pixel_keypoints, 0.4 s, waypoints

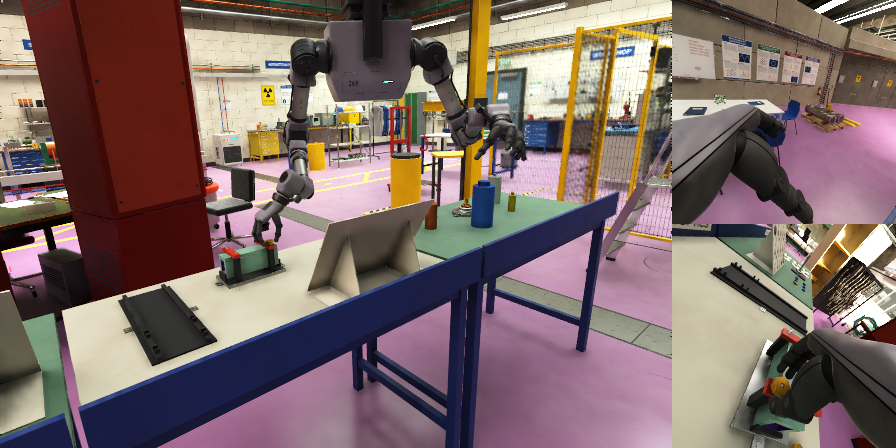R -237 57 1412, 4 96 29, -88 17 -45, 34, tips 15 22 124, 23 71 126, 5 71 125, -11 40 65, -27 38 59. L 443 -199 1117, -55 79 -26, -43 1 90, 96, tips 15 12 123, 26 -105 124, 5 -106 125, -16 -106 122, -40 -102 103. Base. Camera 569, -4 -96 -28

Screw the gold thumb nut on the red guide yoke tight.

R430473502436519506431525495t500500500i500501500m500500500r500500500l500500501 L674347500640398500672387500t500500500i500500500m500500500l500500500 B500500500
